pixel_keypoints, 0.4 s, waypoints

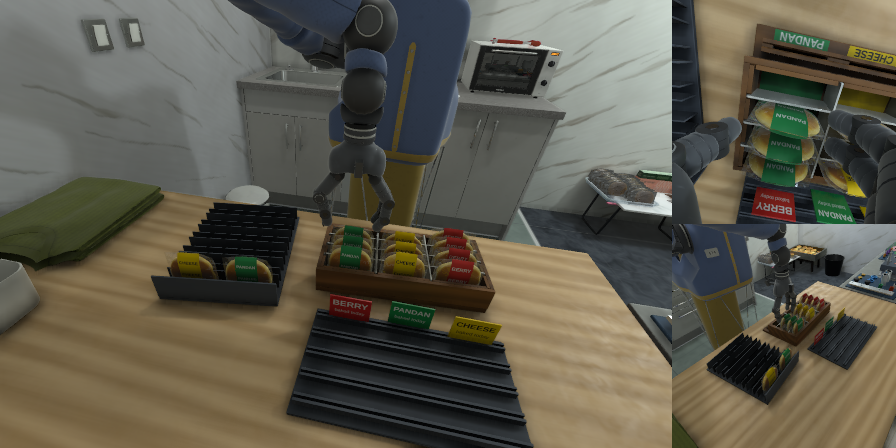R 36 -11 682, -4 83 56, 100 4 2, 86, tips 0 -55 176, 15 53 178, -15 54 178. Base. Camera 503, 5 -82 -57

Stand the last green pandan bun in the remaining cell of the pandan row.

R480407416452489423507490430t500500500i500500500m500500500 B500500500
